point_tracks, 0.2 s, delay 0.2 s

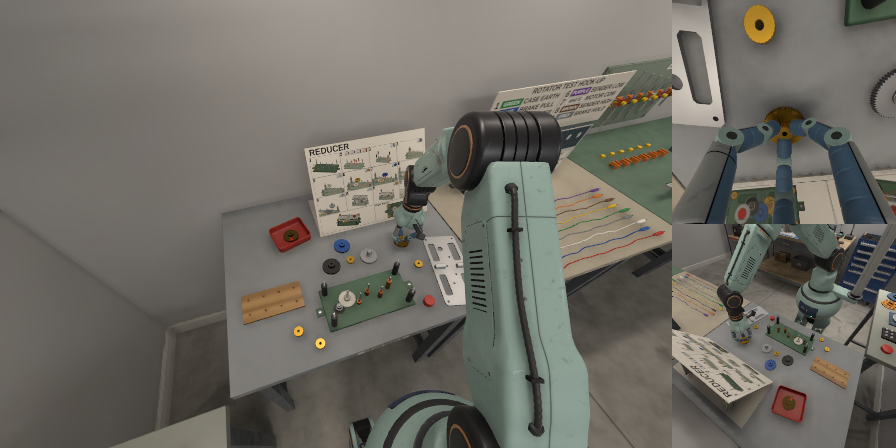R 226 45 876, 0 66 75, -94 -26 23, 12, tips 0 -13 146, 13 8 146, -11 7 146. Base. Camera 715, 0 -65 -76
0: (409.0, 211.9, 0.786)
1: (406.1, 237.4, 0.873)
2: (396.8, 234.9, 0.880)
3: (0.000, -0.013, 0.146)
4: (0.013, 0.008, 0.146)
5: (-0.011, 0.007, 0.146)
base: (0.000, 0.000, 0.000)

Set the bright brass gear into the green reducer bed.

0: (409.4, 210.6, 0.781)
1: (404.7, 235.9, 0.870)
2: (398.8, 234.3, 0.874)
3: (0.000, -0.004, 0.142)
4: (0.002, 0.001, 0.140)
5: (-0.001, 0.000, 0.140)
